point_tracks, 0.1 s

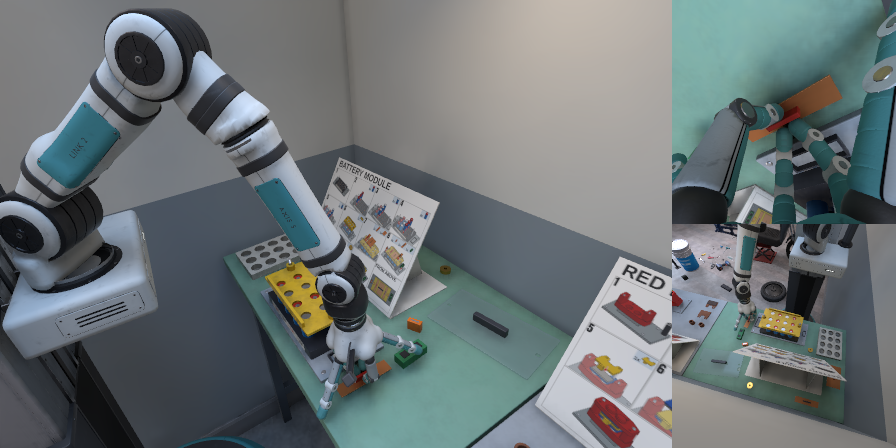R 53 296 753, 18 83 53, -49 -39 78, 12, tips 0 -14 147, 111 -36 131, 8 11 147, -9 12 147, -113 -36 129. Base. Camera 656, -10 -87 -49
0: (352.0, 330.1, 0.689)
1: (365.9, 376.1, 0.741)
2: (357.1, 364.9, 0.766)
3: (0.000, -0.014, 0.147)
4: (0.111, -0.036, 0.131)
5: (0.008, 0.011, 0.147)
6: (-0.009, 0.012, 0.147)
7: (-0.113, -0.036, 0.129)
base: (0.000, 0.000, 0.000)

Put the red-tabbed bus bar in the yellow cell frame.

0: (351.5, 330.3, 0.689)
1: (363.8, 374.1, 0.745)
2: (358.4, 367.2, 0.761)
3: (0.000, -0.009, 0.147)
4: (0.113, -0.036, 0.129)
5: (0.004, 0.006, 0.147)
6: (-0.006, 0.008, 0.147)
7: (-0.113, -0.037, 0.129)
